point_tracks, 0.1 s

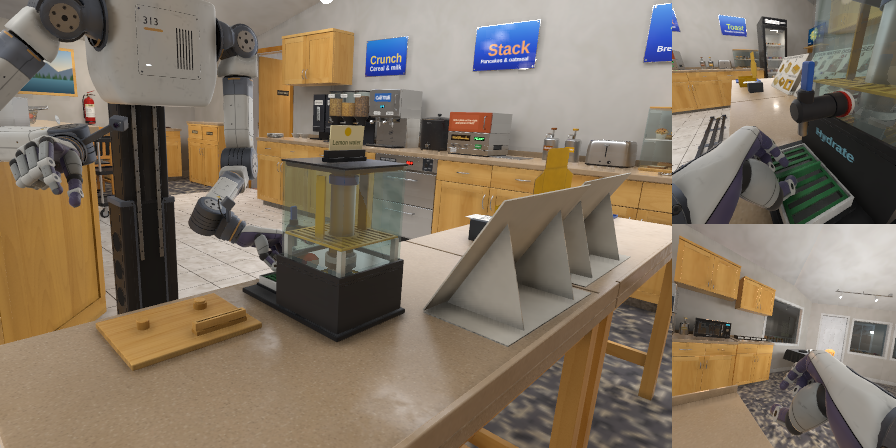R -402 -46 665, 48 77 -42, -14 -40 -91, 11, tips 15 28 124, 15 66 125, 6 43 74, -10 40 66, -21 39 60. L -116 104 1053, 51 84 -19, -77 34 -54, 5, tips 17 -33 122, 15 -64 125, 7 -43 72, -10 -41 64, -22 -40 58. Camera 1174, 4 -97 -23
0: (47.1, 135.9, 0.715)
1: (71.4, 196.5, 0.679)
2: (56.8, 186.8, 0.651)
3: (0.015, 0.028, 0.124)
4: (0.015, 0.066, 0.125)
5: (0.006, 0.043, 0.074)
6: (-0.010, 0.040, 0.066)
7: (-0.021, 0.039, 0.060)
10: (261.6, 224.3, 1.076)
11: (281.3, 269.4, 1.046)
12: (290.3, 265.1, 1.060)
13: (0.017, -0.033, 0.122)
14: (0.015, -0.064, 0.125)
15: (0.007, -0.043, 0.072)
16: (-0.010, -0.041, 0.064)
17: (-0.022, -0.040, 0.058)

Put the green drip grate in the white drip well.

0: (46.6, 136.2, 0.714)
1: (71.1, 197.0, 0.679)
2: (56.3, 187.2, 0.650)
5: (0.006, 0.044, 0.075)
6: (-0.010, 0.040, 0.065)
10: (260.2, 224.5, 1.076)
11: (275.7, 271.6, 1.039)
12: (292.6, 263.7, 1.065)
13: (0.011, -0.008, 0.124)
14: (0.015, -0.071, 0.125)
15: (0.007, -0.043, 0.074)
16: (-0.010, -0.041, 0.065)
